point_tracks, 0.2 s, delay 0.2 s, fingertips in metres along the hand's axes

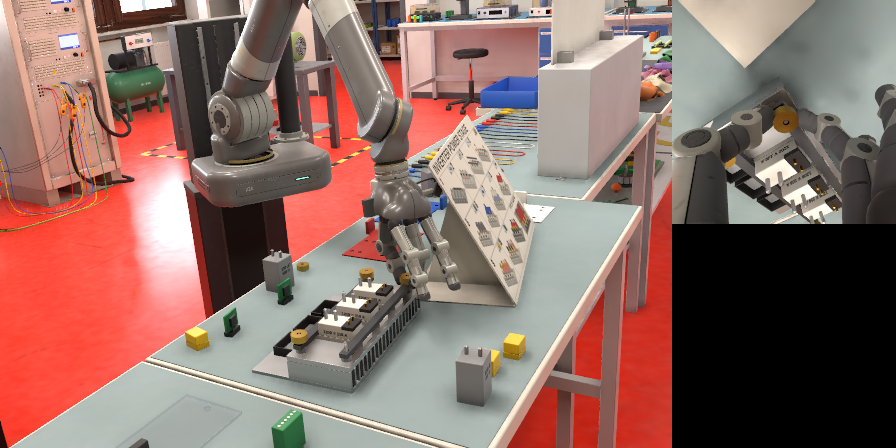R 126 91 1294, 16 97 19, 46 10 -88, 18, tips 0 -21 174, 30 97 176, 0 21 177, -30 95 176. Base. Camera 606, -8 -94 -34
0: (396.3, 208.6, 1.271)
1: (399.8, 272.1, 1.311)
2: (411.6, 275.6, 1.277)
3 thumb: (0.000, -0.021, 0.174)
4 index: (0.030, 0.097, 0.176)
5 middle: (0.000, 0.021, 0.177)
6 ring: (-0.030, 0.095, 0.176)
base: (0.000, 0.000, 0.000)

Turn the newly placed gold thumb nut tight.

0: (392.0, 209.7, 1.265)
1: (395.8, 273.4, 1.305)
2: (414.2, 274.0, 1.281)
